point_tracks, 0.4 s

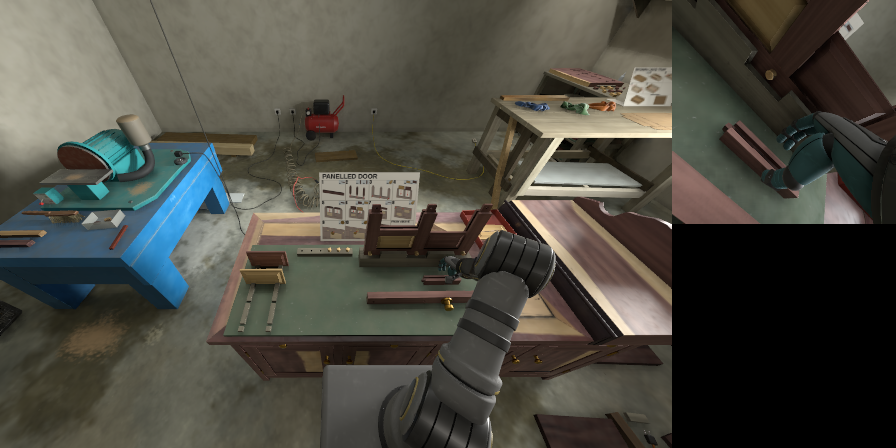R 399 186 860, 0 71 71, -2 -71 71, 40, tips 13 13 104, 20 66 106, 5 66 105. Base. Head 0 45. Camera 805, 0 -71 -71
0: (455.7, 253.5, 0.775)
1: (446.7, 280.9, 0.838)
2: (441.0, 266.8, 0.881)
3: (0.013, 0.013, 0.104)
4: (0.020, 0.066, 0.106)
5: (0.005, 0.066, 0.105)
base: (0.000, 0.000, 0.000)
head: (0.001, 0.786)

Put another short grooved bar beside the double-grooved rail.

0: (453.1, 257.9, 0.792)
1: (444.5, 284.4, 0.855)
2: (438.9, 270.3, 0.898)
3: (0.013, 0.012, 0.104)
